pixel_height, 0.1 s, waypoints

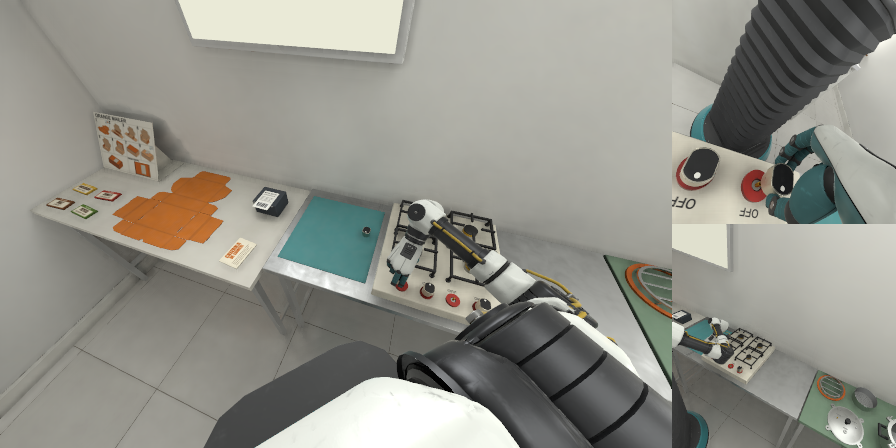R 204 645 340, -1 100 2, -58 1 -82, 31, tips 16 23 124, 24 69 125, 6 68 125, -10 42 56, -22 42 51. Base. Head -26 49. Camera 760, 0 75 66, 100 0 0

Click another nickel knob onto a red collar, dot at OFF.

R404278113499496500486t502521494i499490498m500489496r500499501l500500500 B500500501 E502500
